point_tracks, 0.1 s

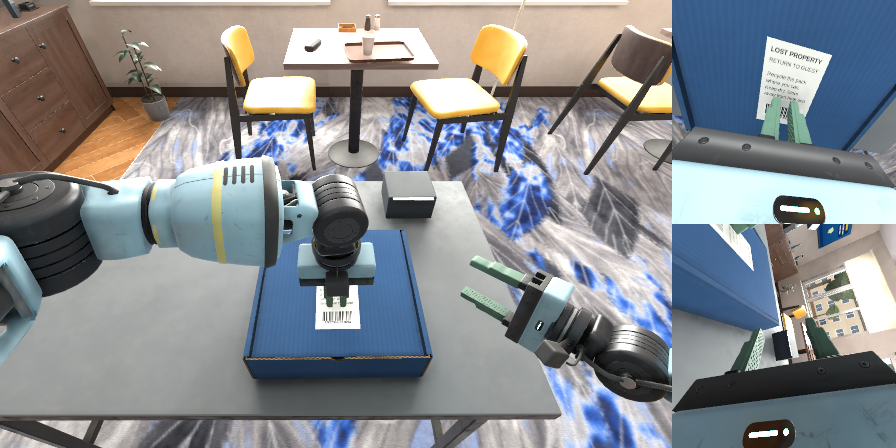R 227 91 535, -71 -40 58, 1 -83 -56, 58. L 1 128 563, 0 70 72, 100 -2 2, 12. Base. Head 0 46. Camera 605, 0 -70 -72
0: (554.2, 320.4, 0.465)
1: (468.0, 295.4, 0.557)
2: (479.6, 260.1, 0.513)
10: (335.4, 253.7, 0.477)
11: (344.6, 297.5, 0.563)
12: (326.1, 297.8, 0.563)
base: (0.000, 0.000, 0.000)
head: (-0.001, 0.798)

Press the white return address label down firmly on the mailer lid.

0: (554.0, 320.5, 0.466)
1: (467.9, 295.6, 0.557)
2: (479.5, 260.3, 0.514)
10: (335.3, 239.8, 0.496)
11: (344.3, 284.2, 0.582)
12: (326.4, 284.6, 0.582)
head: (-0.001, 0.797)
